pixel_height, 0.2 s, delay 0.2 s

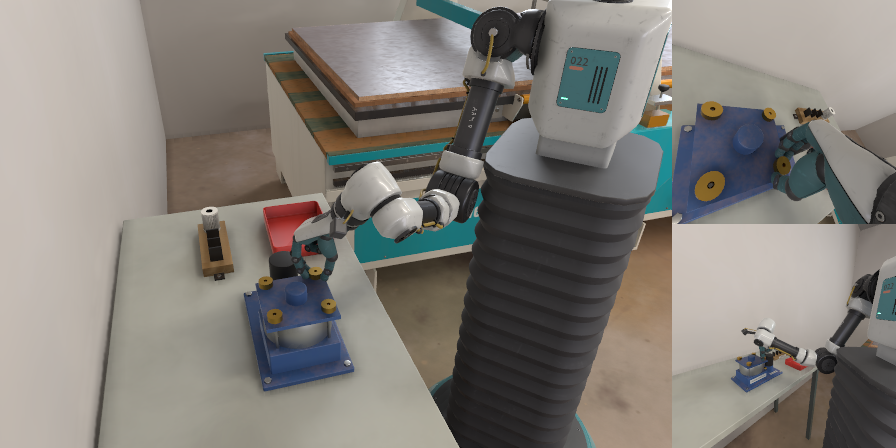R -44 613 807, 0 100 -1, -92 0 40, 22, tips 15 27 124, 24 62 125, 6 66 126, -10 41 66, -21 39 59. Base. Camera 754, 0 53 85, 100 1 0

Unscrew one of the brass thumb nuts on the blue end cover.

R314271141501415500480t504532487i498486495m499482492r500500497l501500497 B500500500
